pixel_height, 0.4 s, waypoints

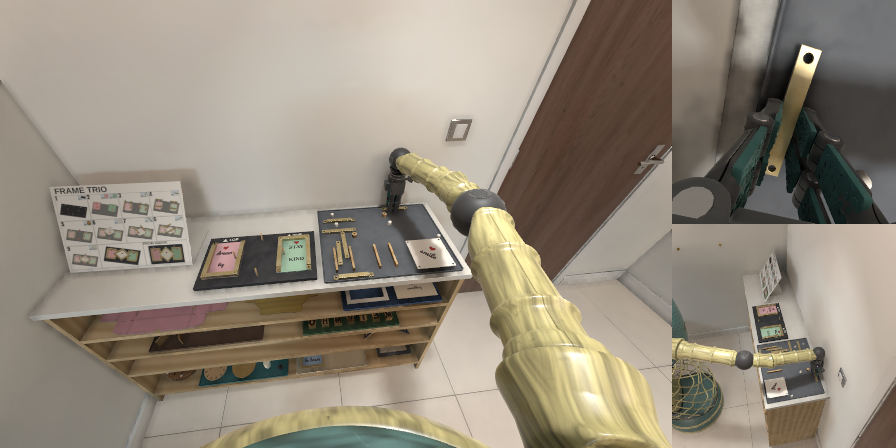R 256 691 938, 0 100 0, 9 0 -100, 15. Base. Head -9 40. Camera 722, 0 65 76, 100 0 0

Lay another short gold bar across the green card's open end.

R392196082500500500485 B500500500 E500500
